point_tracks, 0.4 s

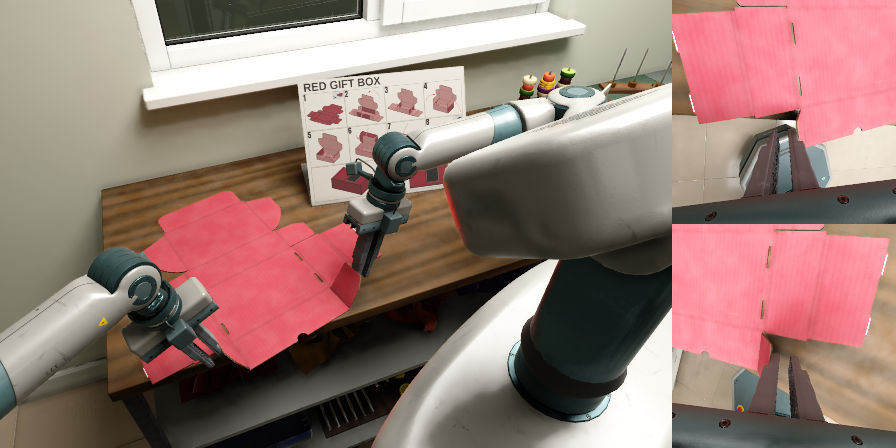R 49 96 952, -22 83 51, 77 -17 61, 14. L -213 226 807, 24 60 77, 77 -60 23, 13. Base. Camera 751, 0 -74 -67
0: (374.9, 221.0, 0.890)
1: (352.9, 271.8, 0.941)
2: (365.2, 268.0, 0.962)
10: (177.1, 324.0, 0.715)
11: (219.7, 347.4, 0.811)
12: (203.6, 360.3, 0.803)
base: (0.000, 0.000, 0.000)

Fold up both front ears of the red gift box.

0: (335.0, 234.7, 0.837)
1: (326.8, 283.8, 0.907)
2: (340.8, 276.2, 0.923)
10: (231.8, 287.7, 0.745)
11: (252.1, 325.8, 0.834)
12: (235.3, 335.7, 0.820)
